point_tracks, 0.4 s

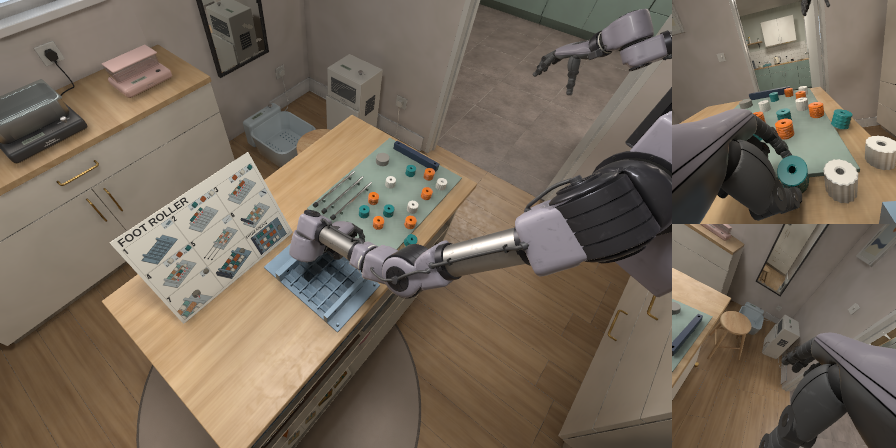R 658 -431 1092, 0 58 81, -50 -70 50, 96, tips 15 -12 123, 26 105 124, 5 106 125, -16 106 122, -40 102 103. L 67 68 1128, 50 50 71, -39 86 -33, 18, tips 15 -23 124, 22 -69 126, 5 -43 67, -12 -41 59, -27 -38 54. Base. Camera 1837, 0 -58 -81
0: (574.2, 40.8, 0.994)
1: (568.8, 90.1, 1.063)
2: (537.7, 70.8, 1.121)
3: (0.015, -0.012, 0.123)
4: (0.026, 0.105, 0.124)
5: (0.005, 0.106, 0.125)
6: (-0.016, 0.106, 0.122)
7: (-0.040, 0.102, 0.103)
10: (337.4, 225.8, 1.043)
11: (354.1, 250.2, 1.122)
12: (358.6, 239.6, 1.134)
13: (0.015, -0.023, 0.124)
14: (0.022, -0.069, 0.126)
15: (0.005, -0.043, 0.067)
16: (-0.012, -0.041, 0.059)
17: (-0.027, -0.038, 0.054)
base: (0.000, 0.000, 0.000)

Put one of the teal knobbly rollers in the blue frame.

0: (574.2, 40.8, 0.994)
1: (568.8, 90.2, 1.063)
2: (537.7, 70.8, 1.121)
10: (345.3, 213.5, 1.021)
11: (351.8, 235.9, 1.119)
12: (355.1, 229.8, 1.127)
13: (0.016, -0.031, 0.122)
14: (0.021, -0.060, 0.123)
15: (0.005, -0.044, 0.066)
16: (-0.012, -0.042, 0.058)
17: (-0.027, -0.040, 0.053)
